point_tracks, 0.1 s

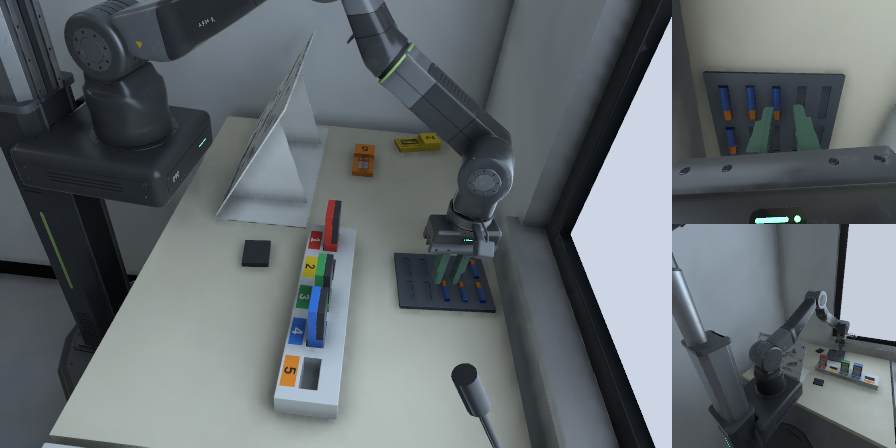R 193 90 882, -12 76 64, -99 -2 -16, 20. Base. Camera 675, 5 -77 -64
0: (464.9, 222.5, 0.805)
1: (456.1, 274.4, 0.885)
2: (434.2, 274.3, 0.879)
base: (0.000, 0.000, 0.000)

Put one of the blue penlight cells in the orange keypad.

0: (462.0, 226.7, 0.816)
1: (457.9, 278.6, 0.894)
2: (435.5, 277.6, 0.892)
